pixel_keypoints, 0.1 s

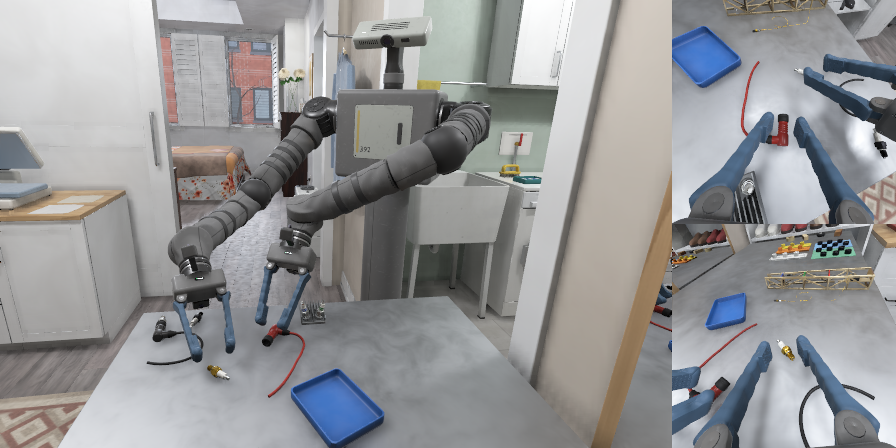R -222 222 666, 40 69 -61, -88 11 -46, 40. L -130 196 757, -23 88 -41, -95 -11 30, 33. Camera 456, 3 -96 -29

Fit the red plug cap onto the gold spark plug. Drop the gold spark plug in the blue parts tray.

R366617500395691500361705500 L452573501
